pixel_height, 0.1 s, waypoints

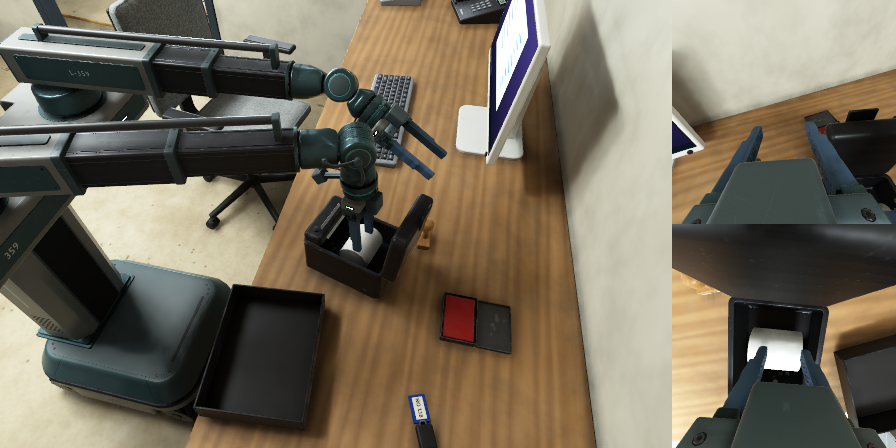R 53 737 562, 9 99 -5, -49 0 -87, 44. L 193 608 650, 77 45 -44, -50 0 -87, 58. Camera 864, 0 78 63, 100 1 0

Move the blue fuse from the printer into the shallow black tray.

R355234127499500498500 L433161257500500500500
